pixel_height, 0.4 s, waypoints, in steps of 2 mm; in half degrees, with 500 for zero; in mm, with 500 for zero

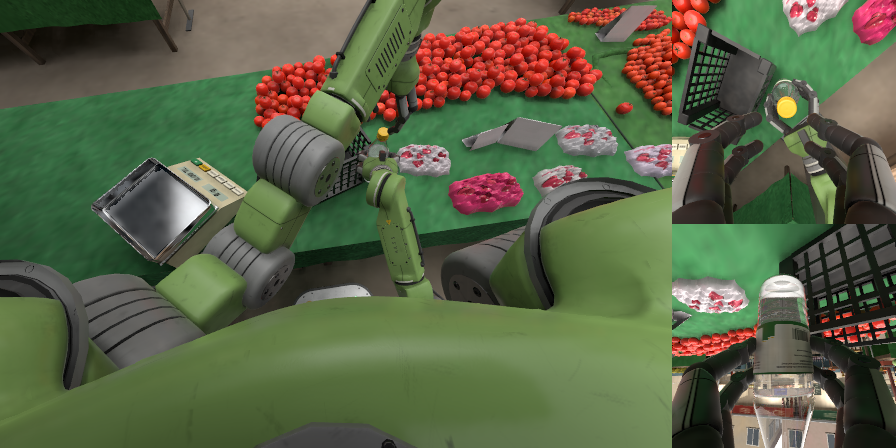R 125 580 445, 7 60 80, -100 0 8, 52, tips 19 -34 146, 18 33 146, -18 32 146, -18 -34 146. L 114 409 435, 0 100 0, 80 0 -59, 50, tips 18 33 147, 18 -33 147, -18 -33 147, -18 33 147. Camera 1529, 0 93 37, 100 0 0

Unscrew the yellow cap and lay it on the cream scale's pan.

R375158476500501500485t500535486i500450476m500452476r500550476 L382118559500499500497t500498500i500503500m500503500r500498500
